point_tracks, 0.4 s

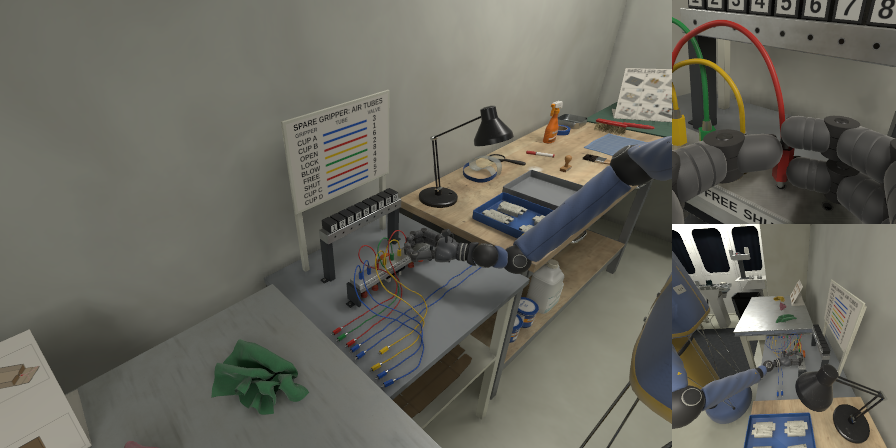R 247 68 1375, -88 -13 45, 44 -56 71, 0, tips 0 -13 159, 15 7 159, -15 13 161. Base. Camera 941, -7 -84 -54
0: (439.5, 247.7, 1.321)
1: (404.3, 244.1, 1.368)
2: (406.1, 240.6, 1.382)
3: (0.000, -0.013, 0.159)
4: (0.015, 0.007, 0.159)
5: (-0.015, 0.013, 0.161)
base: (0.000, 0.000, 0.000)

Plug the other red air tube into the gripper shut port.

0: (439.4, 250.0, 1.326)
1: (404.4, 246.3, 1.373)
2: (406.2, 242.9, 1.387)
3: (0.000, 0.001, 0.150)
4: (0.015, -0.001, 0.154)
5: (-0.015, 0.000, 0.154)
